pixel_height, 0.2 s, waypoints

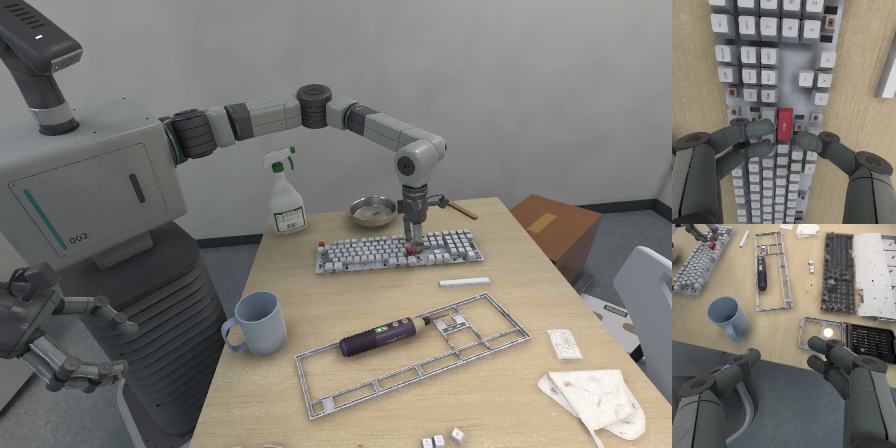R -328 341 290, 62 77 15, 23 0 -97, 51, tips 0 -35 145, 12 34 147, -12 34 146. L 147 542 730, 0 100 0, -2 0 -100, 21, tips 0 20 129, 12 -18 131, -12 -18 131. Camera 581, -6 53 85, 99 11 0

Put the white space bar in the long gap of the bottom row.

R117348240500500500501t500500500i500501500m500500500 L417238061500500497499t500500501i500500500m500500500
